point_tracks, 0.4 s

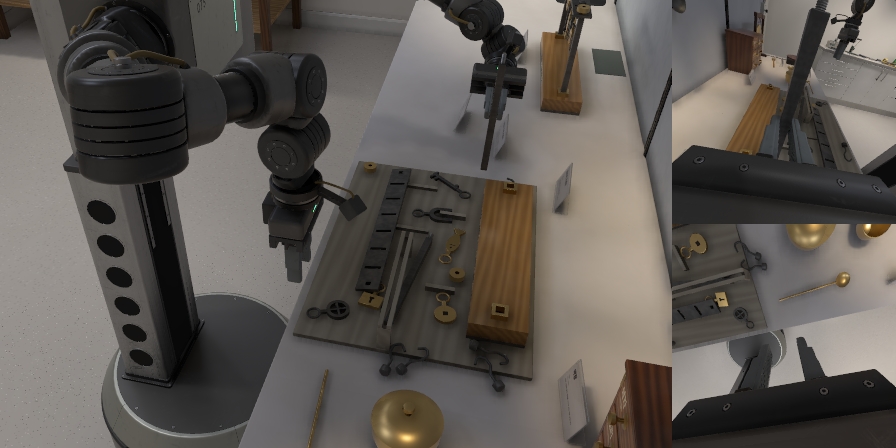R -53 57 978, -1 77 64, -24 62 -75, 36. L 321 -228 1377, -23 79 -57, -97 -16 18, 14. Base. Camera 1647, 1 -77 -64
0: (295.7, 196.5, 0.902)
1: (303.4, 250.2, 0.999)
2: (292.8, 275.5, 0.957)
10: (498.3, 72.4, 1.445)
11: (484.5, 110.2, 1.380)
12: (501.2, 112.3, 1.374)
base: (0.000, 0.000, 0.000)

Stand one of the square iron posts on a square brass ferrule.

0: (295.4, 196.4, 0.902)
1: (303.1, 250.1, 0.999)
2: (292.5, 275.5, 0.957)
10: (505.3, 75.3, 1.438)
11: (495.1, 113.8, 1.371)
12: (505.1, 115.1, 1.368)
